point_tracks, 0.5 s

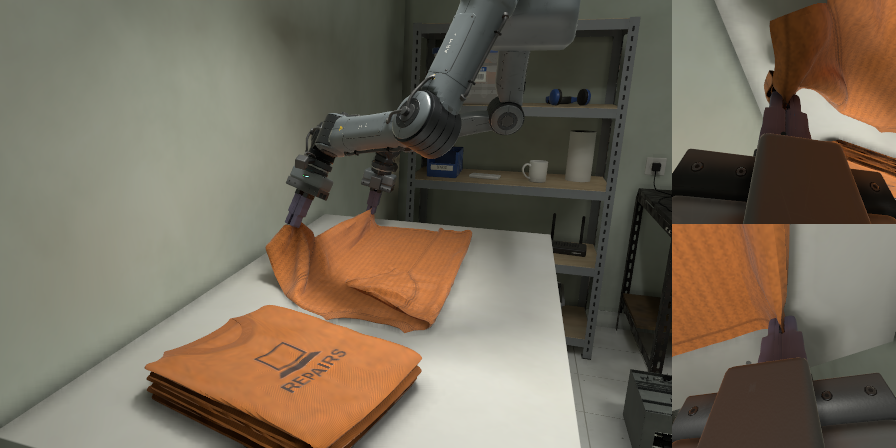R 111 -46 1680, -22 92 32, -92 -30 25, 3. L -100 -8 1260, -40 92 4, 79 36 -50, 5. Base. Camera 459, 1 -97 -26
0: (379.8, 172.0, 1.641)
1: (374.0, 209.6, 1.677)
2: (367.0, 207.3, 1.683)
10: (312.8, 172.8, 1.255)
11: (296.6, 221.7, 1.254)
12: (288.7, 217.9, 1.266)
base: (0.000, 0.000, 0.000)

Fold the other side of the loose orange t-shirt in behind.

0: (391.1, 170.0, 1.628)
1: (381.0, 206.7, 1.667)
2: (374.7, 204.1, 1.672)
10: (337.2, 164.0, 1.230)
11: (319.5, 213.5, 1.230)
12: (309.9, 208.8, 1.240)
